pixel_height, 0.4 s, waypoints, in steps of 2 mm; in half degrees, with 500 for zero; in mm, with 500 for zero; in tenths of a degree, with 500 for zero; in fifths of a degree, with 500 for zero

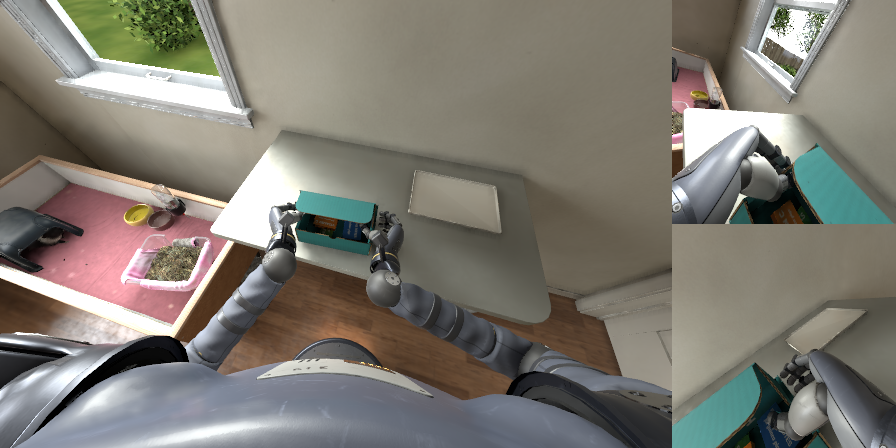R 103 516 352, -43 42 80, 88 0 48, 49, tips 14 16 125, 21 82 125, 4 79 126, -12 72 122, -29 75 110. L -104 516 403, 51 42 75, 83 1 -56, 0, tips 16 -36 125, 21 -51 126, 5 -50 124, -12 -46 121, -27 -48 110. Base. Head 5 56. Camera 1483, 0 83 55, 100 0 0

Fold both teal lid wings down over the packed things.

R388218502489474493520t501489500i500507500m500510500r500517500l501516498 L299207482499501500500t501487496i499508497m500503498r500500500l500500500 B500500500 E500500
